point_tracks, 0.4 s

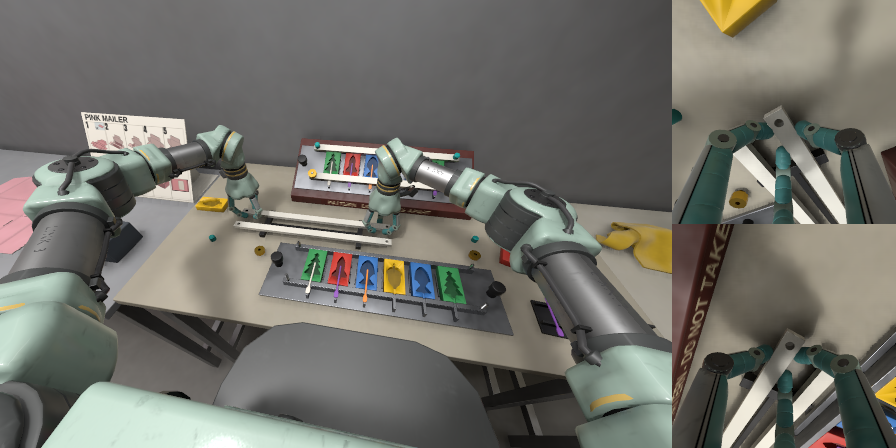R 136 10 698, 0 69 73, -16 72 -68, 26, tips 0 -23 146, 16 11 145, -17 11 145. L -278 -38 741, 0 69 73, 16 -72 68, 27, tips 0 23 146, 17 -11 145, -17 -11 145. Base. Camera 541, 0 -68 -73
0: (384.7, 196.6, 0.610)
1: (378.8, 221.1, 0.713)
2: (378.4, 231.8, 0.682)
3: (0.000, -0.023, 0.146)
4: (0.016, 0.011, 0.145)
5: (-0.017, 0.011, 0.145)
10: (239.7, 181.9, 0.654)
11: (253.7, 206.9, 0.757)
12: (247.9, 216.5, 0.725)
13: (0.000, 0.023, 0.146)
14: (0.017, -0.011, 0.145)
15: (-0.017, -0.011, 0.145)
base: (0.000, 0.000, 0.000)

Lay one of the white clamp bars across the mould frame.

0: (386.2, 190.4, 0.594)
1: (379.9, 218.0, 0.692)
2: (379.7, 225.3, 0.671)
3: (0.000, -0.015, 0.143)
4: (0.013, 0.006, 0.143)
5: (-0.015, 0.006, 0.144)
10: (237.4, 175.8, 0.638)
11: (251.0, 203.8, 0.735)
12: (247.1, 210.1, 0.715)
13: (0.000, 0.015, 0.144)
14: (0.012, -0.006, 0.143)
15: (-0.012, -0.007, 0.143)
